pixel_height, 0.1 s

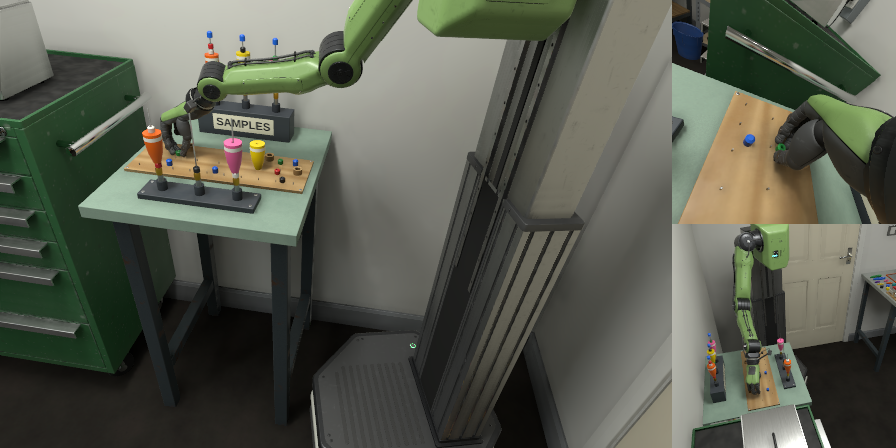R -360 533 1008, -6 100 -3, -90 -4 42, 9, tips 15 34 124, 23 58 125, 6 58 125, -10 41 66. Base. Camera 548, 4 59 81, 100 -7 0

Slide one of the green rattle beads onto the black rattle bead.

R178150014500500500491t500504499i500500500m500497499r500500497 B500500500
